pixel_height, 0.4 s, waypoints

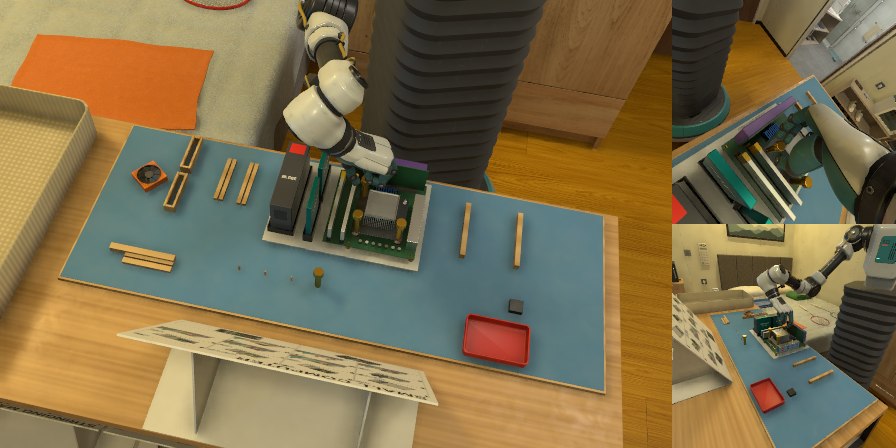R 103 1015 778, 1 100 -1, 98 -1 18, 20, tips 15 29 124, 24 65 125, 6 65 125, -10 41 64, -21 39 59. Base. Camera 1113, 4 83 55, 100 -5 0

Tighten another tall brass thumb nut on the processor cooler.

R365176098500498500499t500502500i500498500m500498500r500499502l500500501 B500500500
